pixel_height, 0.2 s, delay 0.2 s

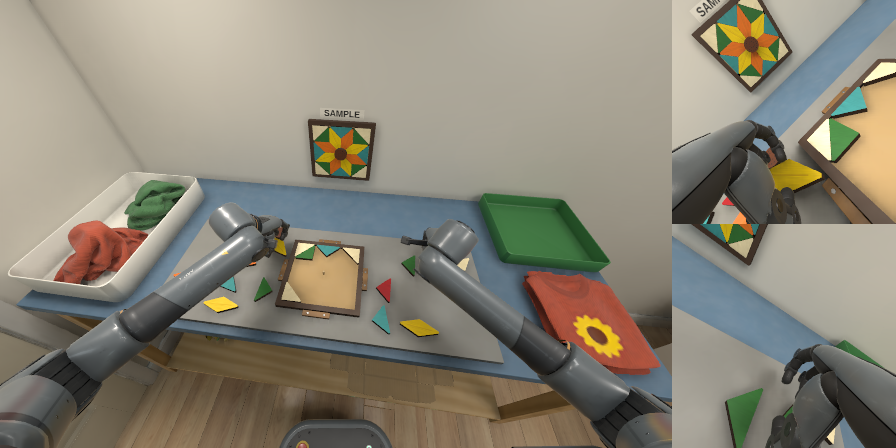R 259 582 419, 0 100 -1, 36 1 93, 25, tips 17 17 108, 26 75 109, 6 43 74, -13 41 67. L -178 579 457, -1 100 0, -31 0 -95, 19, tips 17 -22 108, 26 -71 109, 6 -45 63, -14 -43 56. Base. Camera 632, 0 73 68, 100 0 0

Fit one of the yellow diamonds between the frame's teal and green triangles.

R458261040500461501501t500500500i500500500m500500500r500500500 L311251050499539500485t501494498i500506498m500500500r500500500 B500500500
